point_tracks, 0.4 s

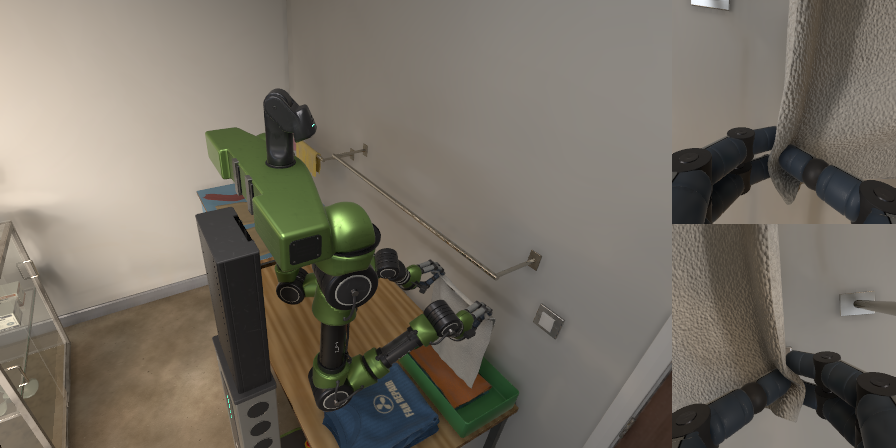R 453 275 1214, 82 -17 55, 14 -87 -48, 0, tips 0 -4 140, 12 9 144, -12 10 145. L 354 171 1371, 92 -6 40, -15 86 48, 0, tips 0 5 140, 12 -9 145, -12 -11 145. Base. Camera 1349, 3 -84 -54
0: (457.9, 324.9, 1.148)
1: (482.3, 315.3, 1.219)
2: (484.4, 310.3, 1.210)
3: (0.000, -0.004, 0.140)
4: (0.012, 0.009, 0.144)
5: (-0.012, 0.010, 0.145)
10: (408.4, 276.7, 1.323)
11: (436.8, 275.0, 1.376)
12: (438.4, 270.3, 1.366)
13: (0.000, 0.005, 0.140)
14: (0.012, -0.009, 0.145)
15: (-0.012, -0.011, 0.145)
base: (0.000, 0.000, 0.000)

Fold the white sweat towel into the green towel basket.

0: (458.0, 324.7, 1.148)
1: (482.4, 315.1, 1.219)
2: (484.5, 310.1, 1.209)
3: (0.000, 0.016, 0.127)
4: (0.012, -0.012, 0.133)
5: (-0.012, -0.011, 0.134)
10: (408.5, 276.6, 1.323)
11: (437.0, 274.9, 1.375)
12: (438.6, 270.2, 1.366)
13: (0.000, -0.015, 0.127)
14: (0.012, 0.012, 0.134)
15: (-0.012, 0.011, 0.134)
